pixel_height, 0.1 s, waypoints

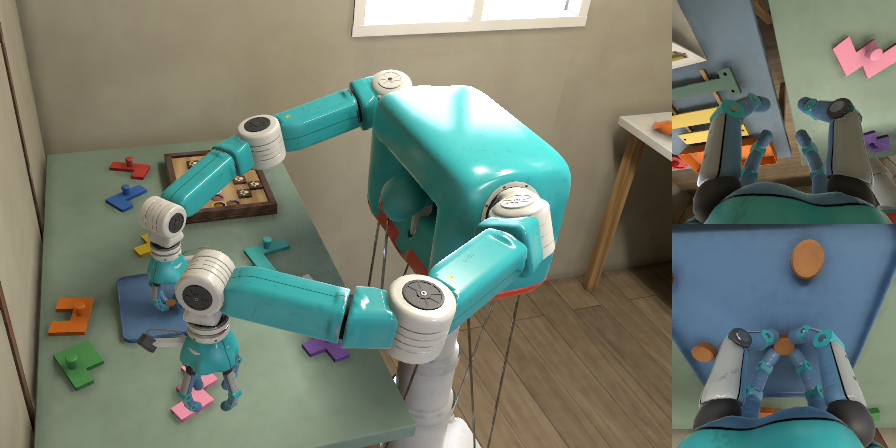R -290 976 1145, 0 100 0, -47 0 -88, 18, tips 0 -16 122, 15 0 122, 0 16 122, -16 0 122. L -140 816 749, 0 100 -1, -78 1 63, 45, tips 0 29 123, 29 0 123, 0 -29 123, -29 0 123. Base. Camera 993, 3 55 83, 100 -6 0

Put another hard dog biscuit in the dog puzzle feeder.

R170300019500500500485t500511495i481500490m500482491r519500490 L211392177500500500499t500499500i499500500m500500500r500500500 B500500500
